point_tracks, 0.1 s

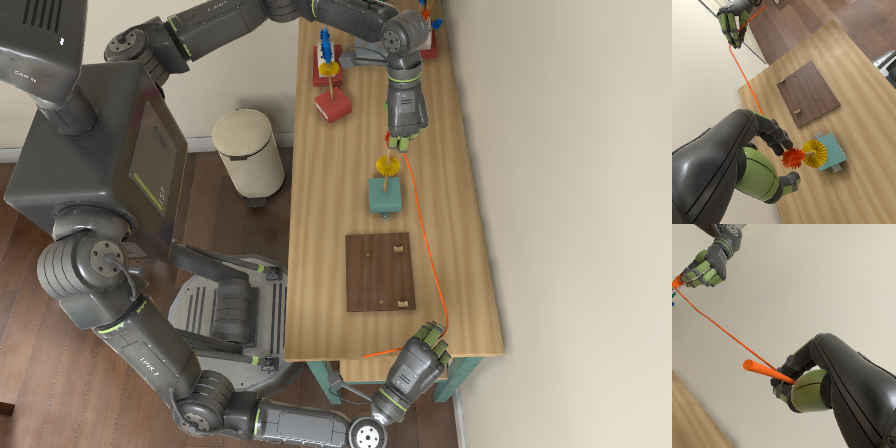R 186 201 883, 61 -41 68, 22 -74 -64, 0, tips 15 43 124, 23 49 125, 6 48 125, -10 43 56, -22 42 51. L 122 -193 983, 3 16 99, -13 -98 16, 29, tips 15 -25 124, 24 -69 125, 6 -69 125, -10 -41 66, -21 -39 59. Base. Camera 1056, -8 -48 -87
0: (400.5, 368.4, 0.802)
1: (431.6, 332.2, 0.890)
2: (435.3, 326.0, 0.877)
3: (0.015, 0.043, 0.124)
4: (0.023, 0.049, 0.125)
5: (0.006, 0.048, 0.125)
6: (-0.010, 0.043, 0.056)
7: (-0.022, 0.042, 0.051)
10: (399.0, 108.5, 0.865)
11: (391.2, 120.1, 0.987)
12: (394.6, 142.3, 0.979)
13: (0.015, -0.025, 0.124)
14: (0.024, -0.069, 0.125)
15: (0.006, -0.069, 0.125)
16: (-0.010, -0.041, 0.066)
17: (-0.021, -0.039, 0.059)
base: (0.000, 0.000, 0.000)

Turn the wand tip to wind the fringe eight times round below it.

0: (400.5, 368.6, 0.802)
1: (431.6, 332.5, 0.889)
2: (435.3, 326.2, 0.877)
3: (0.017, 0.058, 0.117)
4: (0.021, 0.042, 0.122)
5: (0.005, 0.041, 0.121)
6: (-0.010, 0.043, 0.057)
10: (395.1, 108.9, 0.865)
11: (393.1, 120.8, 0.986)
12: (392.6, 141.6, 0.979)
13: (0.015, -0.026, 0.124)
15: (0.007, -0.069, 0.125)
